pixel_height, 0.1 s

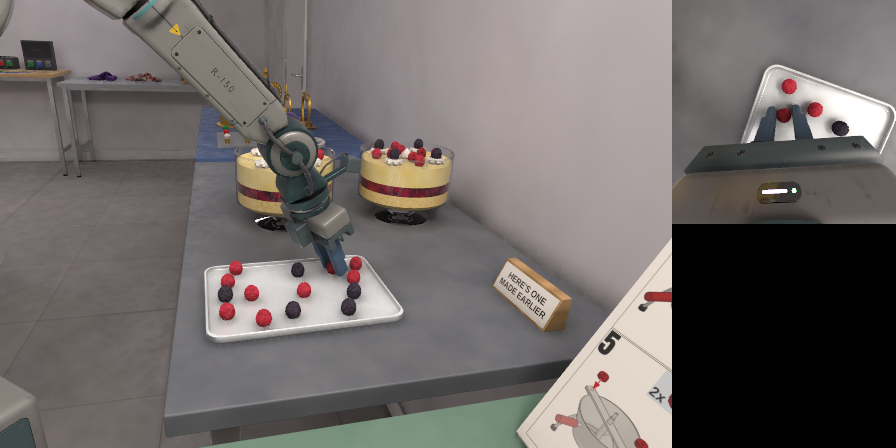R 11 338 684, 32 91 27, 64 0 -77, 23. Base. Camera 360, 2 37 93, 100 -4 0

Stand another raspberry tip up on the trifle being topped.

R333262023500500500497 B500500500
